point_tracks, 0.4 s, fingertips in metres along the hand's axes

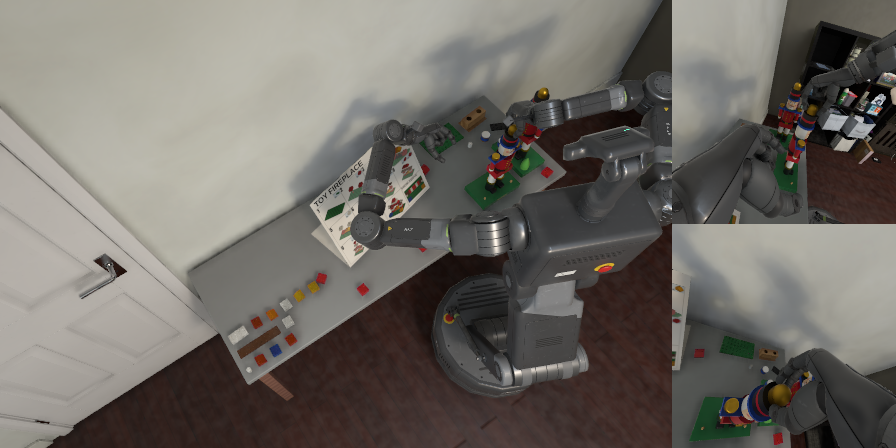R 567 -305 1581, 8 44 89, -16 -88 45, 29, tips 15 24 125, 24 67 126, 6 67 126, -10 41 56, -22 41 51. L 353 -233 1570, 70 62 35, -52 78 -35, 42, tips 15 -8 124, 15 -86 125, 6 -43 74, -10 -40 66, -22 -39 60. Base. Camera 1684, -8 -45 -89
0: (522.8, 102.5, 1.474)
1: (515.3, 133.5, 1.570)
2: (510.5, 121.4, 1.592)
3 thumb: (0.015, 0.024, 0.125)
4 index: (0.024, 0.067, 0.126)
5 middle: (0.006, 0.067, 0.126)
6 ring: (-0.010, 0.041, 0.056)
7 little: (-0.022, 0.041, 0.051)
10: (422.2, 123.1, 1.528)
11: (442.2, 156.4, 1.559)
12: (450.8, 142.2, 1.581)
13 thumb: (0.015, -0.008, 0.124)
14 index: (0.015, -0.086, 0.125)
15 middle: (0.006, -0.043, 0.074)
16 ring: (-0.010, -0.040, 0.066)
17 little: (-0.022, -0.039, 0.060)
base: (0.000, 0.000, 0.000)

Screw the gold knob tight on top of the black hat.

0: (523.0, 102.6, 1.474)
1: (521.3, 131.3, 1.572)
2: (505.0, 123.6, 1.590)
3 thumb: (0.015, 0.021, 0.125)
4 index: (0.024, 0.073, 0.126)
5 middle: (0.006, 0.072, 0.125)
6 ring: (-0.010, 0.040, 0.064)
7 little: (-0.021, 0.040, 0.056)
10: (432.9, 122.8, 1.576)
11: (461.8, 148.8, 1.582)
12: (467.1, 133.8, 1.606)
13 thumb: (0.015, -0.007, 0.124)
15 middle: (0.006, -0.043, 0.073)
